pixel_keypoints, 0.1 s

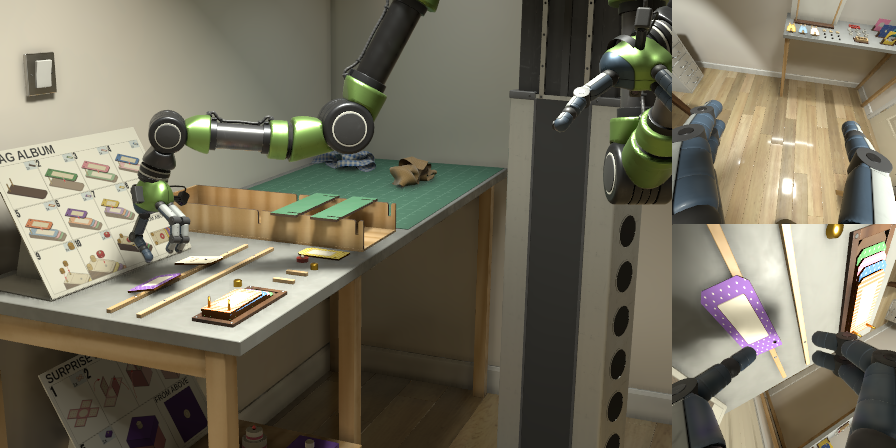R -332 58 1773, 19 97 -18, 77 -26 -59, 57, tips 0 -38 135, 12 36 137, -12 37 137. L 348 -119 1119, -32 73 -60, -93 -10 37, 126, tips 0 75 145, 12 -74 147, -12 -74 147. Base. Camera 547, 0 -97 -24

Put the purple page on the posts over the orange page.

R308459493303554507337546513t500499501i500500500m500500500 L798258500 B500500500
